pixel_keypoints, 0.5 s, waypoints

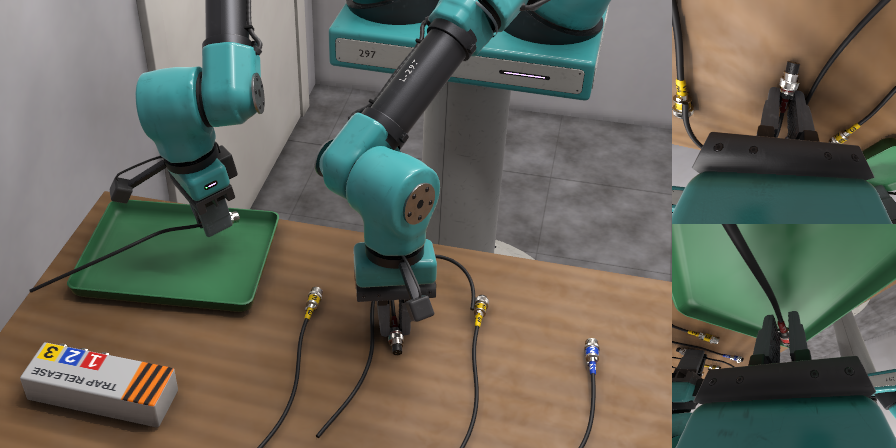R -166 -7 1335, 18 76 63, -50 -48 72, 14. L 73 119 1230, 3 83 56, -100 5 -3, 14. Camera 897, -2 -77 -64

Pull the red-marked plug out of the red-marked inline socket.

R357414514378520522372508513 L557522500549640500564639500
